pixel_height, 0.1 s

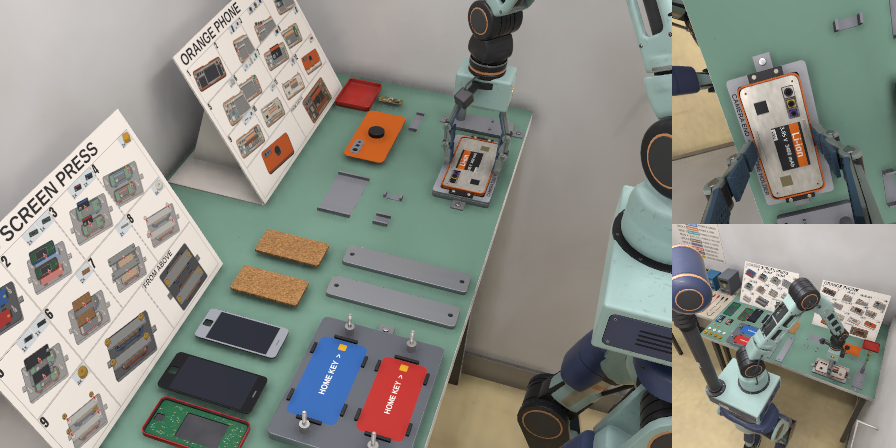R 271 896 1260, 0 100 0, -94 0 33, 78. Base. Camera 933, 1 64 76, 100 -2 0

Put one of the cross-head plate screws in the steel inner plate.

R474150047500490500460
